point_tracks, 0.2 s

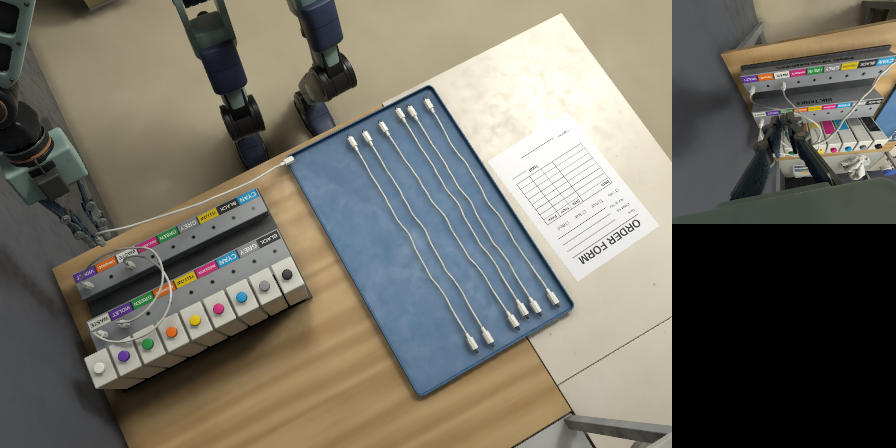R -395 13 980, 17 63 76, 83 -51 23, 12. Base. Camera 1160, 0 -26 -96
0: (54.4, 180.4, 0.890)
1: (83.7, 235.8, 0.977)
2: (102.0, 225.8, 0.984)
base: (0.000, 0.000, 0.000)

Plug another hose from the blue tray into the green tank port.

0: (71.1, 212.0, 0.908)
1: (102.7, 261.9, 0.996)
2: (114.2, 256.3, 0.999)
